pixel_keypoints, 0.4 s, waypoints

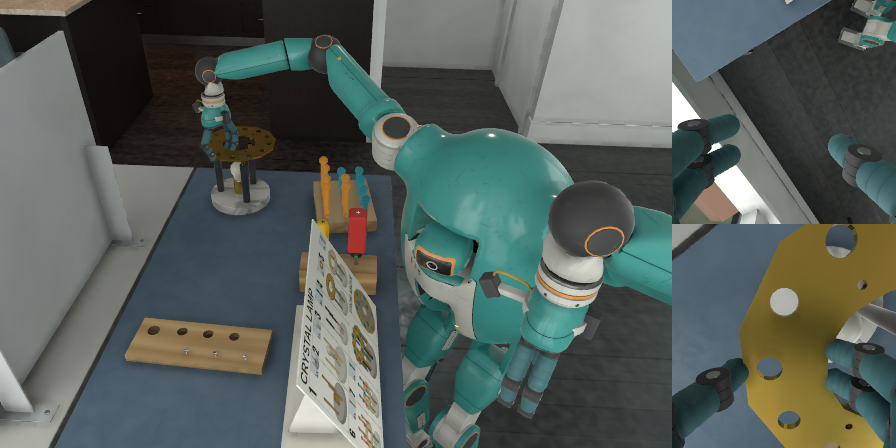R -325 -204 1489, -1 79 61, 55 -51 67, 50, tips 0 -32 145, 12 35 147, -12 35 147. L 231 184 628, -2 80 60, 58 -48 66, 60, tips 0 39 145, 12 -38 146, -12 -38 146. Base. Camera 933, 2 -80 -60

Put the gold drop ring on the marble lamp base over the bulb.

R376339496375403500388391494t500528491i500476494m500476494 L717622500702694502679765498t500500500i500499501m500499501 B500500500
